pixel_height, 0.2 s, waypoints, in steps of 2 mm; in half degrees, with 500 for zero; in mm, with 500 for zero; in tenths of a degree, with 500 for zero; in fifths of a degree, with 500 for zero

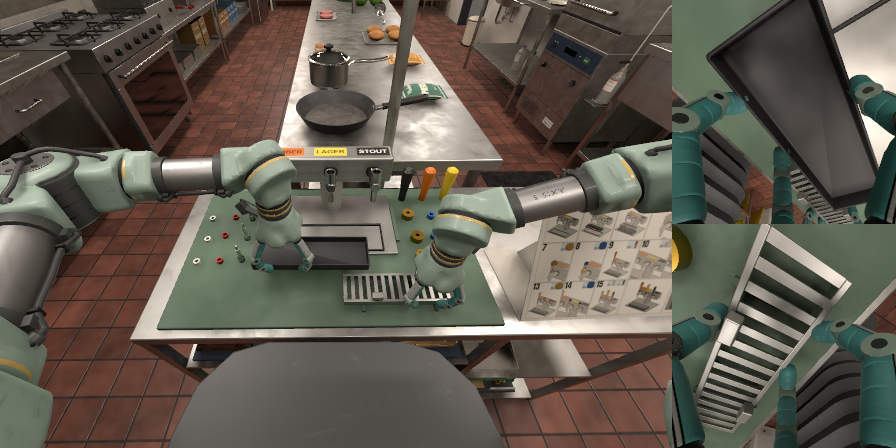R 195 543 280, 0 100 0, 1 0 -100, 68, tips 0 -60 146, 27 20 145, -27 20 145. L -109 498 344, 0 100 -1, -1 1 100, 84, tips 0 66 145, 34 -23 146, -36 -23 146. Base. Head 0 48. Camera 1383, 0 75 67, 100 0 0

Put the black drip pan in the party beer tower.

R425293420500500500485t500527498i498482496m501481496 L303245436501500499485t500471499i493520496m506519496 B500500500
